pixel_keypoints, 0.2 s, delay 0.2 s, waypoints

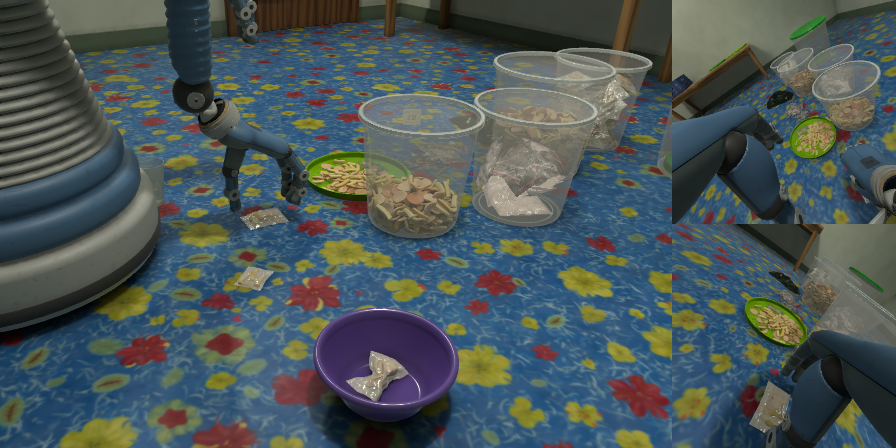R -177 -68 1364, -1 87 49, 88 -23 42, 107, tips 26 8 198, 37 141 200, 7 141 200, -22 142 194. L -277 -423 1296, -2 87 49, -82 27 -50, 154, tips 26 17 196, 37 -167 198, 7 -168 200, -22 -169 194. Camera 679, 1 -87 -49

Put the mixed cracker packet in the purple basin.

R423392503403469504449453502t500501500i500500500m500500500r500500500 L373142500
